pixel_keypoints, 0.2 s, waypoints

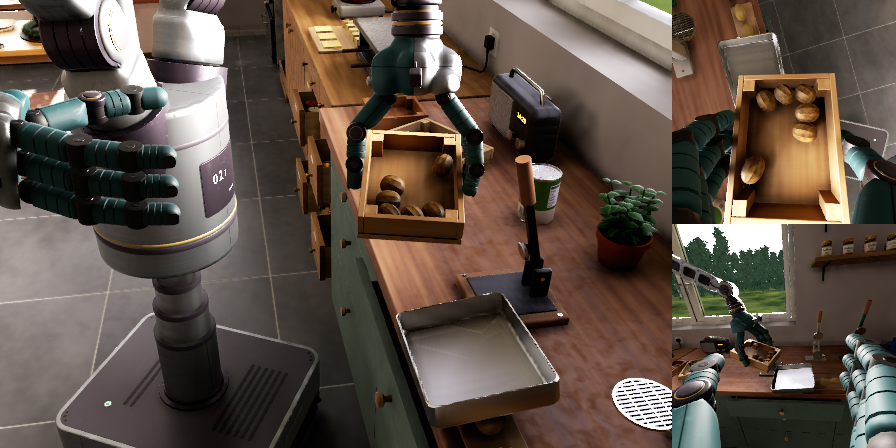R -229 -107 820, 96 -8 25, 25 57 -79, 202, tips 0 -119 232, 37 116 235, 0 116 235, -37 116 235. L 135 -84 1151, 1 96 27, -99 -2 12, 167, tips 0 102 232, 37 -93 234, 0 -93 235, -37 -92 235. Camera 845, 0 -85 -53

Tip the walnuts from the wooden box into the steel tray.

R212378499313315500320439500 L587359440534456470634475436t500477503i500515501m500513501r500513501
